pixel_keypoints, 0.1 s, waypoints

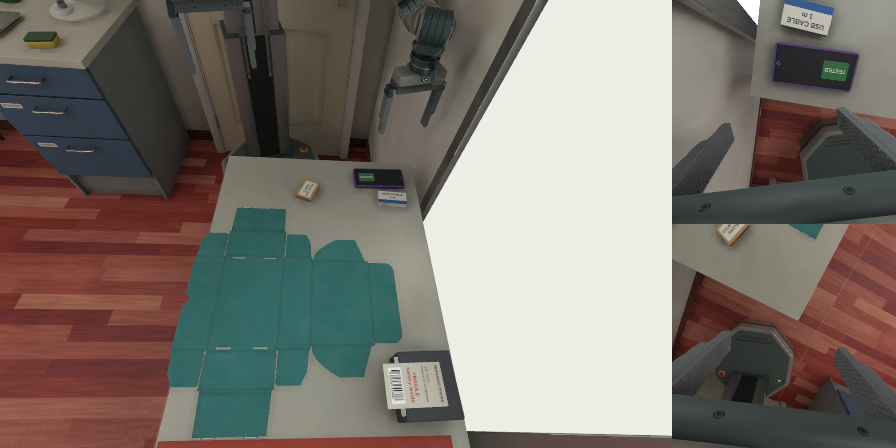R -268 -380 722, -8 56 83, -94 23 -24, 128. L 194 -285 874, -8 55 83, -94 22 -24, 128. Base. Camera 713, 8 -55 -83

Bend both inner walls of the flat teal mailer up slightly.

R374175501418256500354266501 L575290494
